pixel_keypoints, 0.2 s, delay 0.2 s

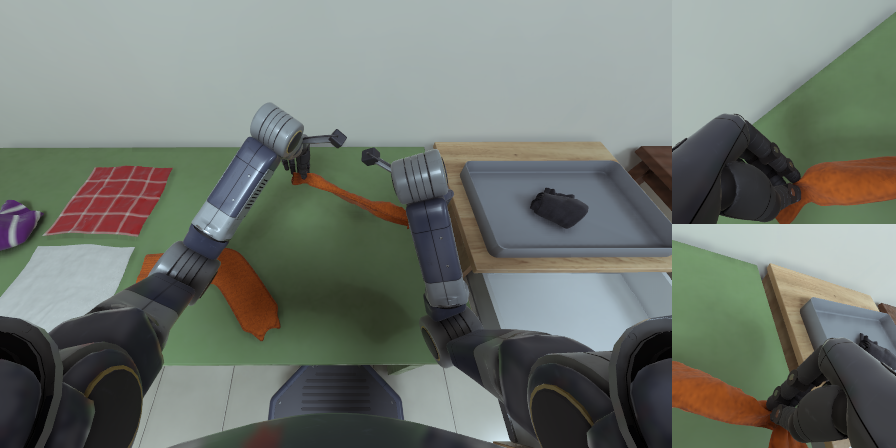R 179 -32 598, -1 56 83, 65 -63 43, 0, tips 13 42 124, 22 48 125, 5 52 126, -12 47 122, -28 49 109. L -82 -135 668, 0 56 83, 0 83 -56, 0, tips 15 -38 125, 22 -52 126, 4 -50 125, -13 -47 122, -28 -49 110. Base. Head 0 56. Camera 1411, 0 -56 -83

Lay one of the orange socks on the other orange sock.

R593426488575486489579478489t505534482i496482491m500489495r500500500l500500500 L460364490465428491465419491t505463481i497521490m501509495l500500500 B500500500
